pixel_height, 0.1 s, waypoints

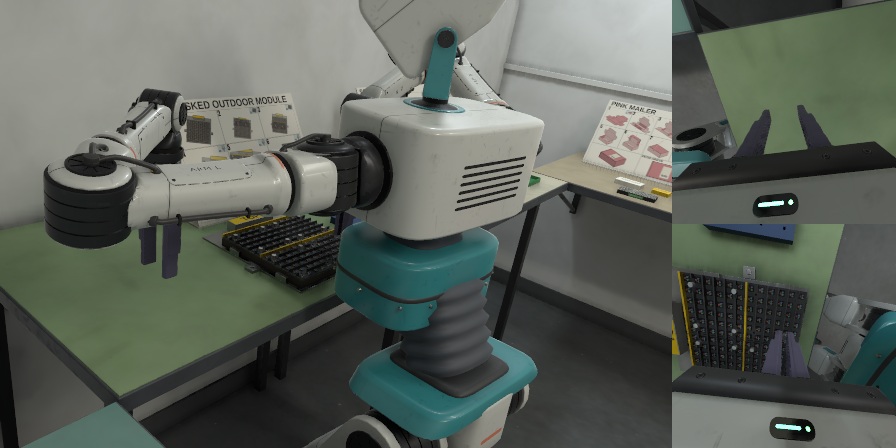R 76 471 1121, 1 100 1, 77 0 -64, 8. L -241 460 860, 0 100 0, -77 0 64, 50. Base. Camera 551, 5 38 92, 99 -13 0

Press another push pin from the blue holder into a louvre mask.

R330236080500500500492 L159262090500500499500 B500500500
